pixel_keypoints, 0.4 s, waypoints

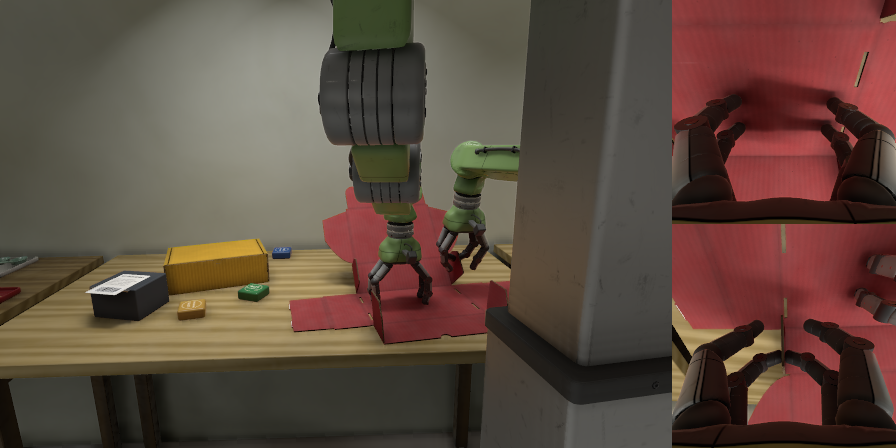R 301 93 1008, 0 92 40, -99 6 -14, 43, tips 19 -29 147, 18 30 147, -18 6 139, -18 -7 140. L 146 170 949, 2 97 23, -99 5 -12, 95, tips 18 55 146, 18 -55 147, -18 -56 147, -18 55 147. Base. Camera 402, -3 -97 -23

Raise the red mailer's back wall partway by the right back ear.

R633502475637569475615572475t500500500i500500500m500485491r500516491 L562541501536618499587612501t500500500i500497501m500501500r500500501 B500500500
